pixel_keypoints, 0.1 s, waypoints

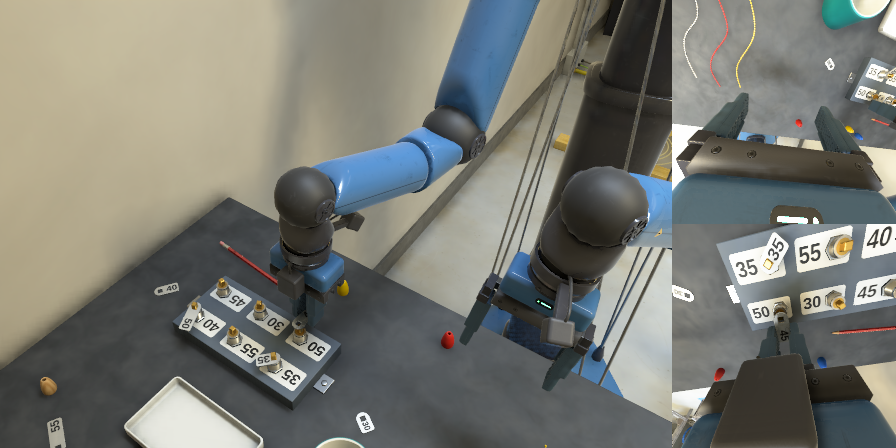R -42 129 866, -2 73 69, -81 -41 41, 18. L 205 152 685, -21 76 62, -85 -45 27, 94. Camera 1602, 0 -73 -68

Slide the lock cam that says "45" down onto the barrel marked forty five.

R465533497471622501461613493 L717585500
